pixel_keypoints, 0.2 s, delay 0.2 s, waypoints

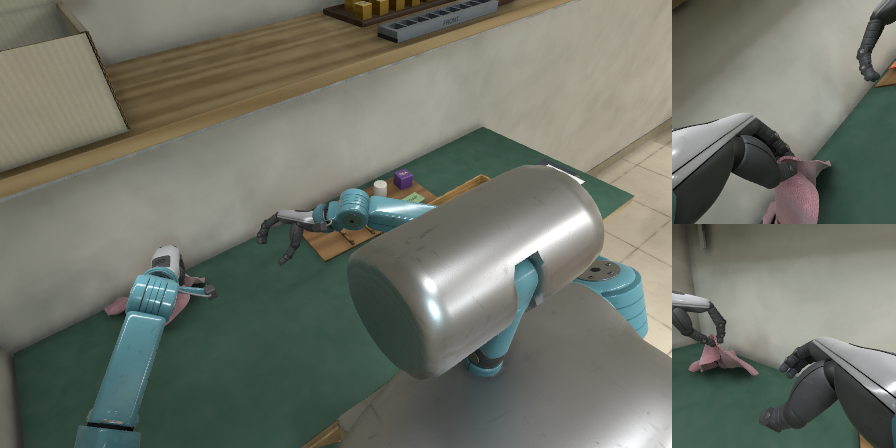R -147 59 955, -55 79 28, -68 -61 41, 60, tips 15 9 125, 21 84 125, 4 84 125. L -338 113 888, -9 43 90, 34 86 -38, 1, tips 16 -40 123, 21 -56 125, 5 -57 124. Base. Camera 794, -6 -75 -66

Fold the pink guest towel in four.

R480481499463561492440524497t500499500i500500500m500500500 L342532451356567461355557458t502486494i499512495m500505498 B500500500
